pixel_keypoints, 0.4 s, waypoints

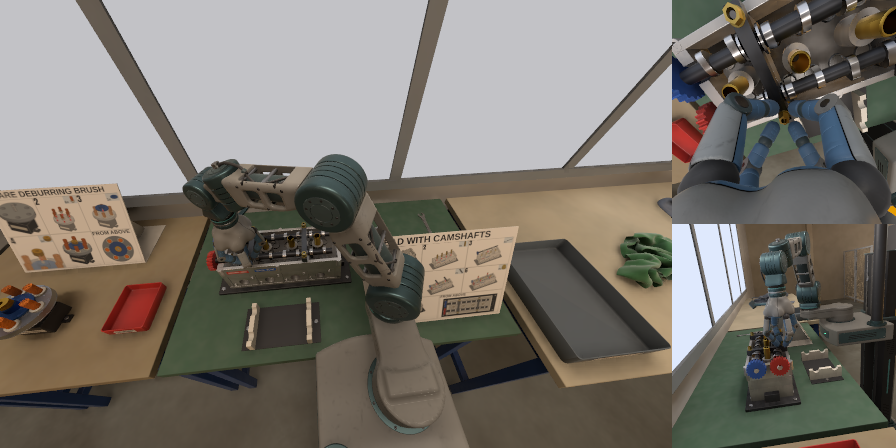R -268 98 669, 1 66 75, 47 66 -59, 25, tips 0 -22 157, 21 0 157, 0 22 157, -22 0 157. Base. Head -6 49. Camera 744, 0 -66 -75

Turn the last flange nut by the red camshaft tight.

R396509500406543490414551511t500507500i492500500m500493500r507500500 B500500500 E499500
